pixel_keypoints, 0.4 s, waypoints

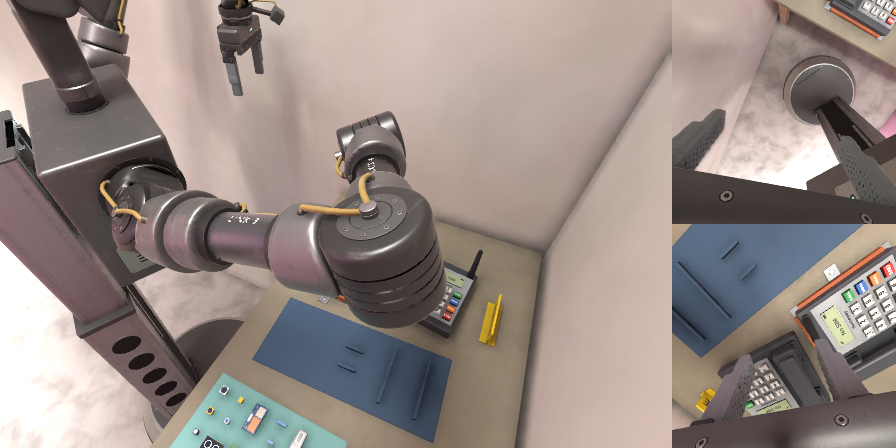R 75 83 722, 1 70 71, -65 -54 54, 60. L -202 -337 844, 1 70 71, -25 69 -68, 110. Base. Camera 754, -1 -70 -71

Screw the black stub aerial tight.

R557529440569610448535574446 L402198499400301499422266499 B500500501
